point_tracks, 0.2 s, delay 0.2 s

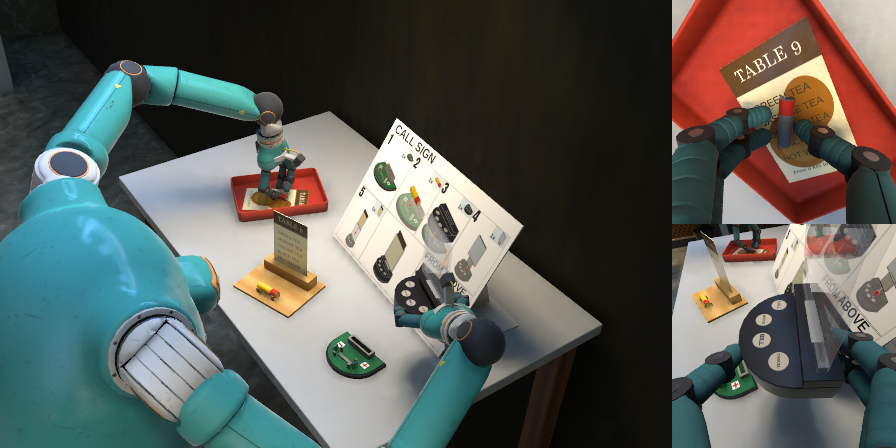R 154 146 1422, -25 -12 96, 96 -15 23, 71, tips 0 -44 145, 12 44 147, -12 45 147. L -137 -80 1919, 6 72 69, -53 61 -59, 20, tips 0 18 144, 12 -19 146, -12 -19 146. Base. Camera 1134, 2 -79 -61
0: (449.6, 322.9, 1.306)
1: (398.3, 311.2, 1.411)
2: (447.3, 302.1, 1.432)
3: (0.000, -0.044, 0.145)
4: (0.012, 0.044, 0.147)
5: (-0.012, 0.045, 0.147)
10: (271.3, 149.2, 1.836)
11: (272.1, 193.9, 1.908)
12: (281.8, 184.1, 1.931)
13: (0.000, 0.018, 0.144)
14: (0.012, -0.019, 0.146)
15: (-0.012, -0.019, 0.146)
base: (0.000, 0.000, 0.000)

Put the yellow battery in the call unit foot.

0: (449.5, 322.8, 1.306)
1: (402.3, 310.3, 1.412)
2: (443.4, 302.6, 1.430)
3: (0.000, -0.011, 0.138)
4: (0.012, 0.017, 0.143)
5: (-0.012, 0.018, 0.143)
10: (254.6, 140.2, 1.784)
11: (255.9, 186.8, 1.855)
12: (266.8, 176.1, 1.879)
13: (0.000, 0.020, 0.145)
14: (0.012, -0.020, 0.147)
